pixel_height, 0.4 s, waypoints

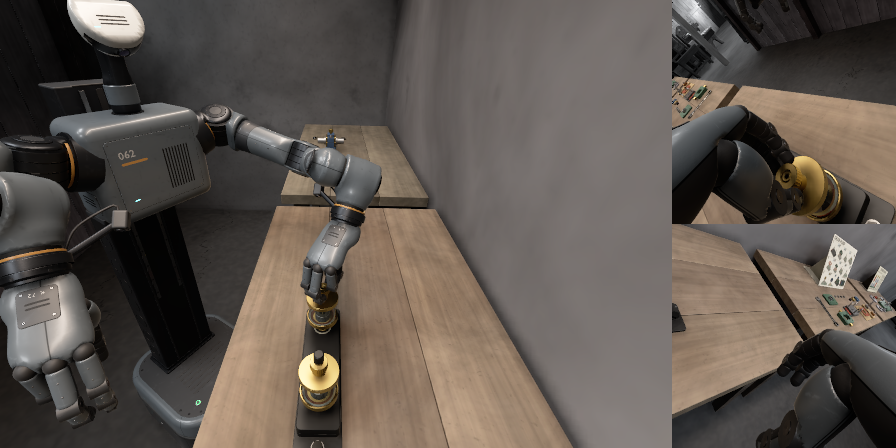R -284 364 222, 0 100 0, 53 0 -85, 62, tips 17 7 124, 27 86 125, 6 86 125, -13 40 67. L -15 418 445, 1 100 0, 49 0 87, 25, tips 17 -26 123, 25 -68 124, 6 -67 124, -13 -41 59. Base. Camera 564, 1 52 85, 100 -2 0

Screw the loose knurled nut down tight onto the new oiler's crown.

R097376200500500500501t500499500i500500500m500500500r500500498 L322286145499404501504t500502500i500499501m500497500r500501504 B500500501
